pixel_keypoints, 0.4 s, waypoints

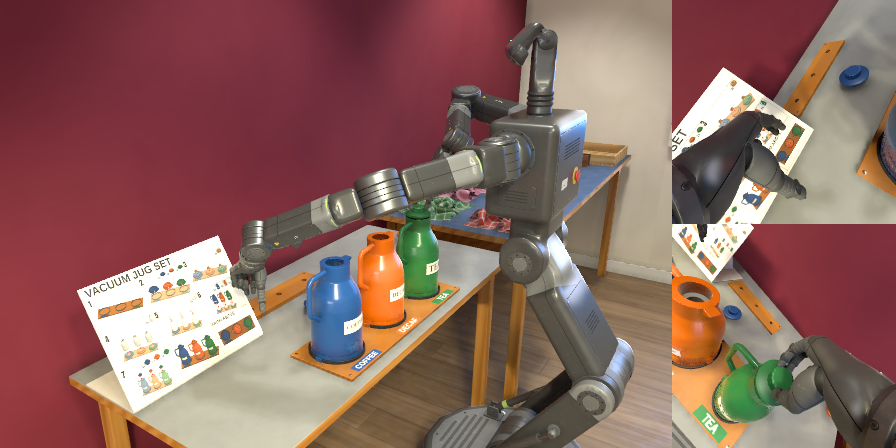R 250 -54 1734, 2 95 32, -95 -8 30, 28, tips 12 25 124, 24 68 125, 5 69 125, -10 43 56, -22 42 51. L -202 188 1447, 3 94 33, 41 29 -87, 92, tips 15 6 125, 23 -101 125, 6 -100 125, -10 -41 66, -21 -39 59. Base. Camera 811, -2 -94 -33

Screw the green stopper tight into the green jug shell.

R582415500584475496578470505t507540483i497479493m500479491r500500500l500500500 L416544500426624497414596502t501501500i500501501m499499500r500500499l500500500 B500500500
